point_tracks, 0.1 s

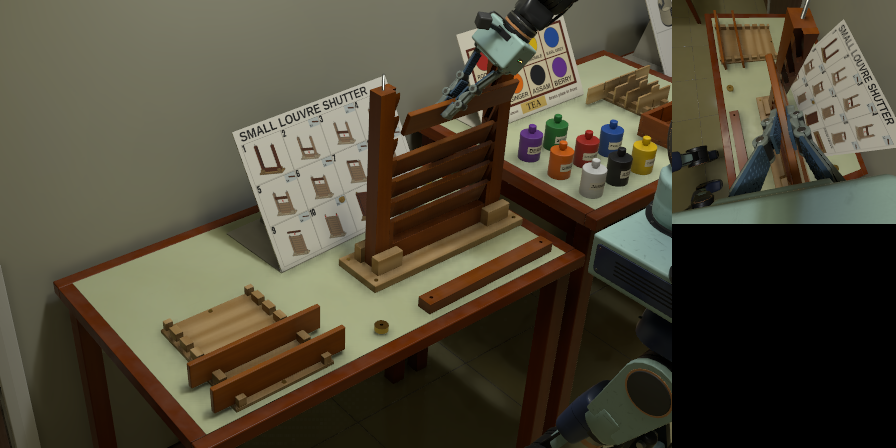R 212 -222 1826, -63 70 35, -54 -71 45, 10. Base. Camera 1169, 1 -84 -55
0: (490.9, 56.9, 1.785)
1: (452.1, 110.3, 1.819)
2: (442.6, 99.8, 1.833)
base: (0.000, 0.000, 0.000)

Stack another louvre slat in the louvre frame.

0: (490.2, 56.4, 1.786)
1: (450.0, 108.1, 1.823)
2: (443.5, 101.0, 1.833)
